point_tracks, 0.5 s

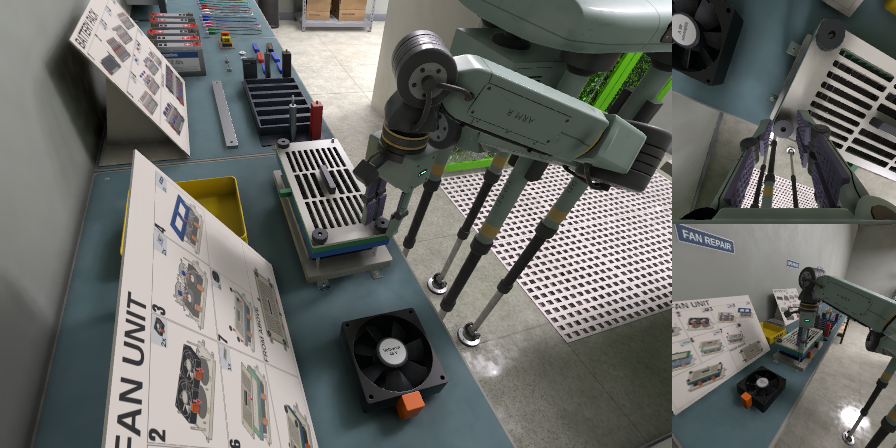R 79 -9 589, -9 71 70, -68 -56 47, 32. Base. Camera 513, 9 -71 -70
0: (398.0, 157.3, 0.505)
1: (394.1, 226.5, 0.577)
2: (370.8, 209.1, 0.602)
base: (0.000, 0.000, 0.000)

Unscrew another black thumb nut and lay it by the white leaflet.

0: (397.6, 157.0, 0.505)
1: (376.1, 226.9, 0.572)
2: (387.9, 208.6, 0.607)
